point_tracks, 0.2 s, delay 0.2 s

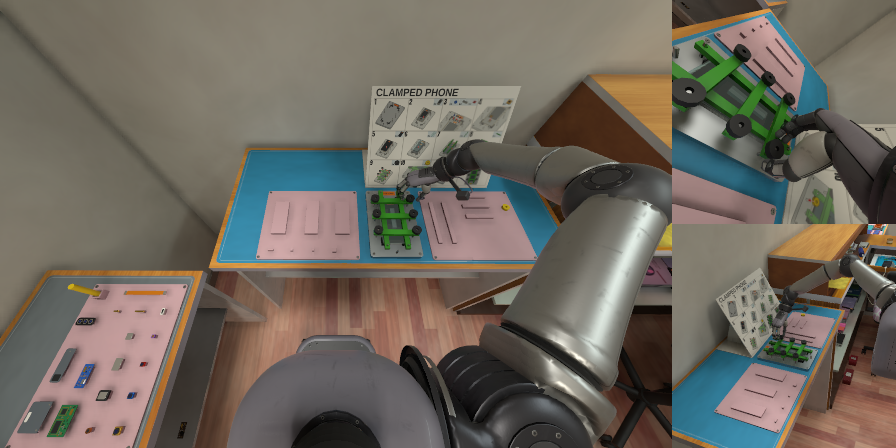R 228 -82 686, 0 51 86, -97 -20 13, 34, tips 13 16 105, 20 62 105, 5 63 105, -9 35 52. Base. Head 0 59. Camera 602, 0 -51 -86
0: (422.7, 167.8, 0.582)
1: (418.6, 197.8, 0.682)
2: (400.7, 194.5, 0.689)
3: (0.013, 0.016, 0.105)
4: (0.020, 0.062, 0.105)
5: (0.005, 0.063, 0.105)
6: (-0.009, 0.035, 0.052)
base: (0.000, 0.000, 0.000)
head: (0.002, 1.029)

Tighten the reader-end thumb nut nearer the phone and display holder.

0: (419.9, 168.6, 0.559)
1: (415.2, 197.1, 0.663)
2: (398.1, 198.5, 0.661)
3: (0.013, 0.017, 0.104)
4: (0.019, 0.061, 0.106)
5: (0.006, 0.062, 0.106)
6: (-0.009, 0.034, 0.055)
